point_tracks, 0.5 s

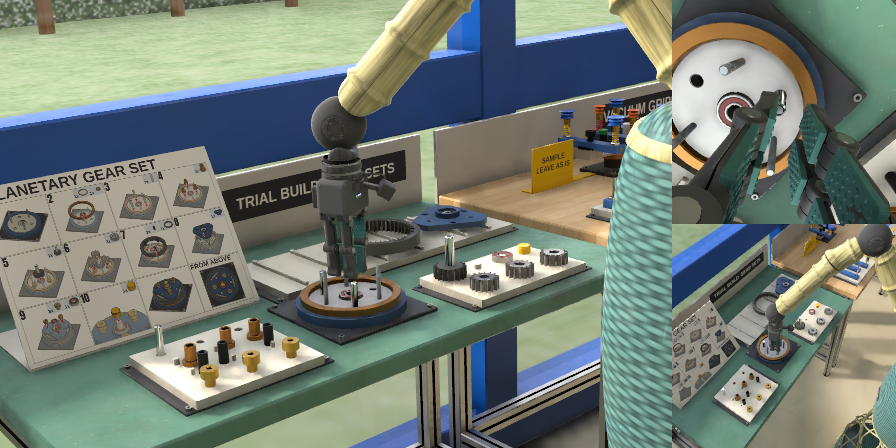R 18 64 1594, 6 96 28, -48 27 -84, 20. Camera 615, -6 -96 -28
0: (341.8, 191.2, 1.560)
1: (351.5, 258.5, 1.611)
2: (340.1, 266.0, 1.577)

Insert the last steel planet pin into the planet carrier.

0: (276.4, 184.6, 1.511)
1: (289.9, 253.5, 1.565)
2: (274.1, 262.7, 1.525)
